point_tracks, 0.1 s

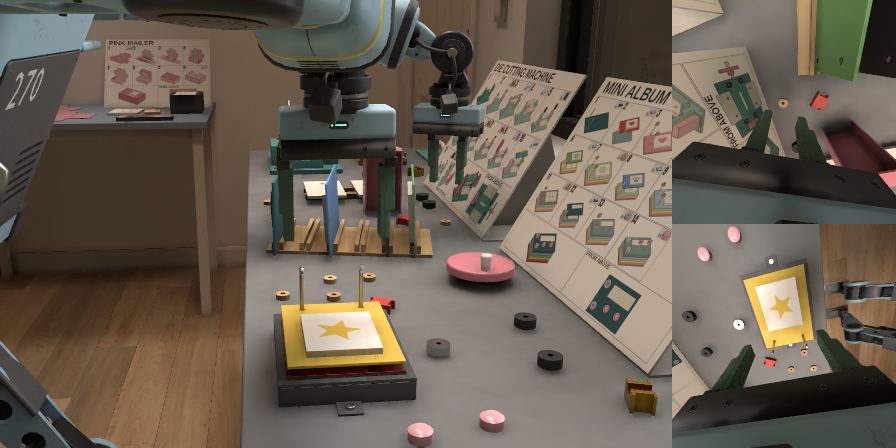R 0 2 736, 0 96 27, -99 4 -11, 87. L 190 -83 1240, 0 96 28, -93 -10 36, 34. Base. Camera 348, 0 -96 -27
0: (335.0, 107.0, 0.704)
1: (386.9, 223.3, 0.742)
2: (283.2, 227.0, 0.730)
10: (448.3, 104.6, 1.207)
11: (430.3, 173.5, 1.250)
12: (461.0, 176.0, 1.230)
base: (0.000, 0.000, 0.000)

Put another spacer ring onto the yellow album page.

10: (447.4, 110.6, 1.210)
11: (430.6, 178.6, 1.257)
12: (459.1, 182.3, 1.229)
